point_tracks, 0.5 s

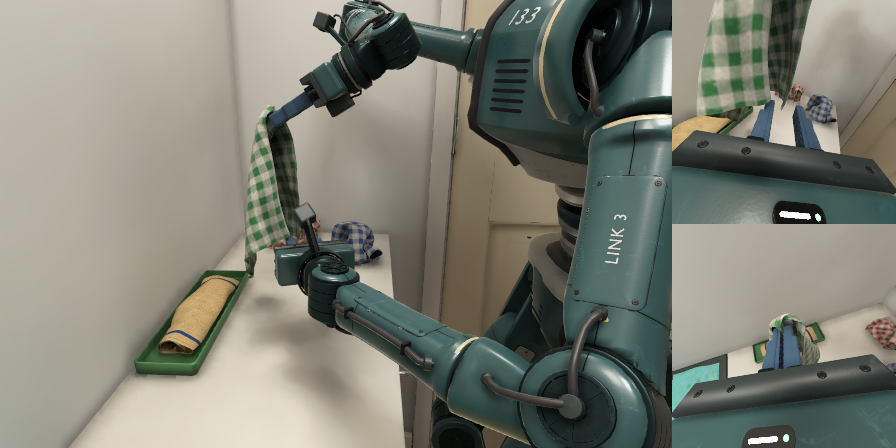R -89 -168 714, -83 44 34, 22 -31 93, 2. L -57 30 748, -26 -27 93, 97 -8 25, 27. Base. Camera 1208, 0 -95 -32
0: (342.0, 74.8, 0.673)
1: (276.2, 117.4, 0.704)
2: (280.8, 116.1, 0.724)
10: (316.6, 266.8, 0.637)
11: (314.5, 239.7, 0.754)
12: (286.4, 242.3, 0.742)
base: (0.000, 0.000, 0.000)

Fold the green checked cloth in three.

0: (342.0, 74.6, 0.673)
1: (276.3, 117.1, 0.704)
2: (280.6, 115.9, 0.724)
10: (313.4, 258.6, 0.648)
11: (311.7, 233.3, 0.765)
12: (284.0, 235.7, 0.753)
